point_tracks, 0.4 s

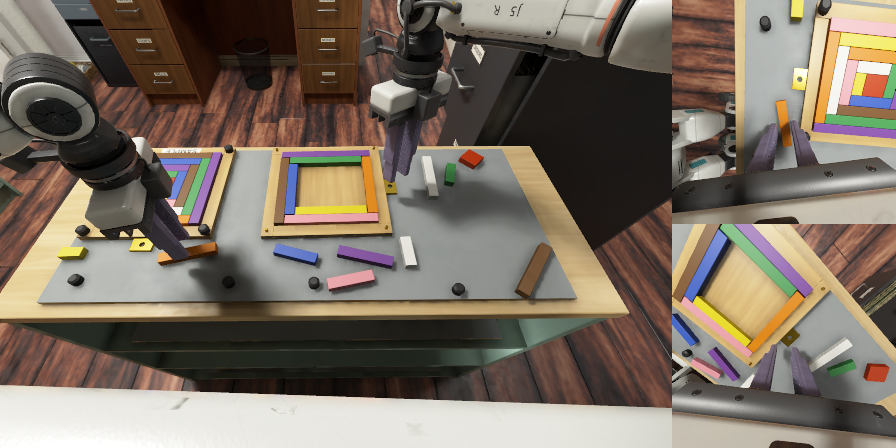R 116 -101 549, 0 68 73, 81 -43 40, 26. L -261 33 478, 0 57 82, -24 -79 56, 26. Base. Head 2 55. Camera 461, 0 -58 -82
0: (407.1, 108.9, 0.461)
1: (386.7, 174.4, 0.539)
2: (404.1, 165.8, 0.558)
10: (136.9, 195.5, 0.379)
11: (178.5, 231.4, 0.490)
12: (176.9, 254.4, 0.465)
base: (0.000, 0.000, 0.000)
head: (0.029, 0.958)

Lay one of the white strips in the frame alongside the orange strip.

0: (430.6, 104.2, 0.467)
1: (404.4, 165.6, 0.554)
2: (425.3, 160.5, 0.564)
10: (137.1, 195.5, 0.379)
11: (178.6, 231.4, 0.490)
12: (176.9, 254.4, 0.465)
